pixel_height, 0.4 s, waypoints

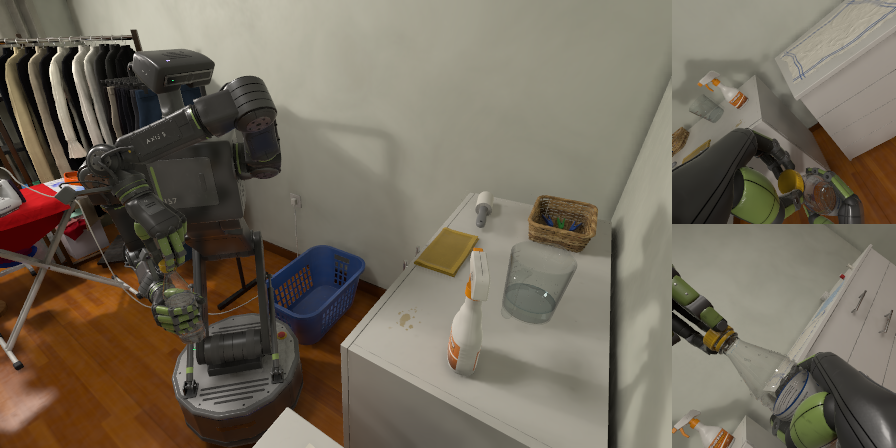R -325 519 570, 98 -12 -17, -19 -11 -98, 10, tips 15 33 122, 21 65 124, 5 52 121, -12 58 121, -27 64 108. L -364 404 578, 1 100 0, -87 1 50, 21, tips 21 -29 124, 25 -67 125, 7 -65 125, -10 -43 56, -22 -42 51. Camera 562, -1 49 87, 100 3 0

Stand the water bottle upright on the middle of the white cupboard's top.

R195300054500498500490t501528489i499487497m500498499r500500500l501496499 L164255170500502500485t490462481i496521493m499518491r500500500l500500500
